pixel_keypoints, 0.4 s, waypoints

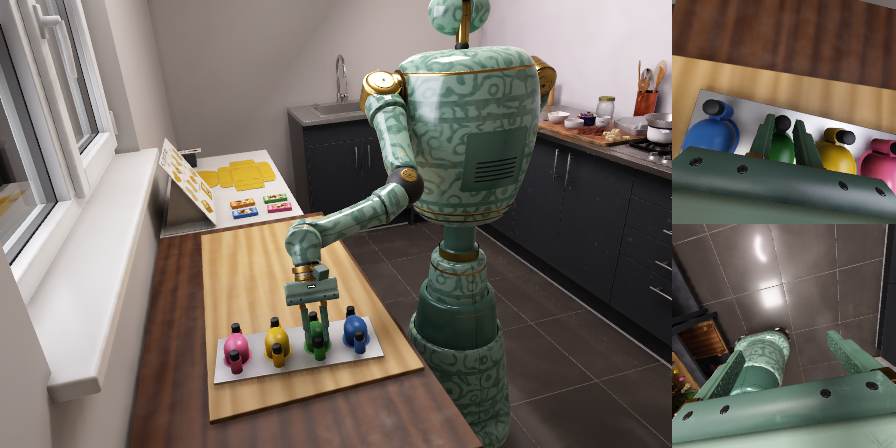R 540 -245 1926, 6 91 40, 96 -16 22, 110. L -39 239 1007, 14 98 -11, -98 13 -14, 26. Base. Camera 695, -6 -91 -40

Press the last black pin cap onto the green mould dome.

R633365500 L475559471464650468501640472 B500500500
